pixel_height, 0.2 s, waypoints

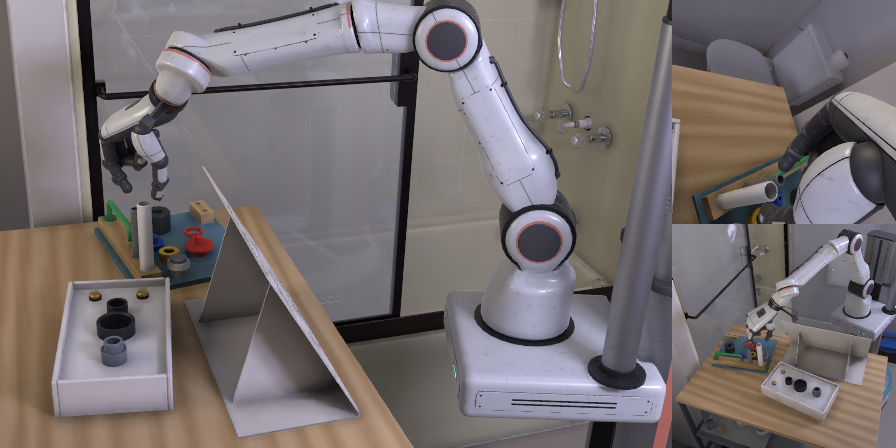R -324 677 1591, 10 98 18, -90 1 44, 26, tips 21 34 176, 21 100 178, 9 61 105, -14 57 94, -30 55 84. Base. Camera 886, 2 42 91, 100 -4 0

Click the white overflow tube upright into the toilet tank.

R141197182494504504499t500500500i500500500m500500500r500500500l500500500 B500500500
